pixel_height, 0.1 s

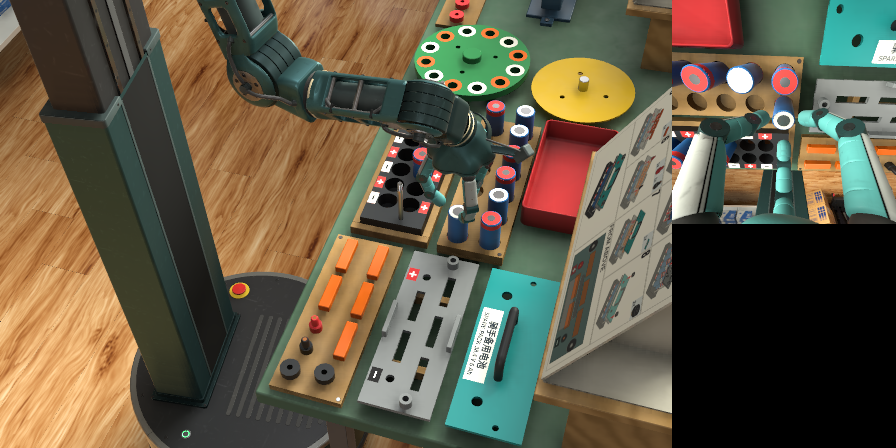R 112 1013 958, 0 100 0, -74 0 -67, 40, tips 0 -29 153, 25 14 152, -24 14 153. Base. Camera 1114, -6 74 67, 100 8 0

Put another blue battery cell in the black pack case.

R458201098500500500500t500500500i500500500m500500500 B500500500
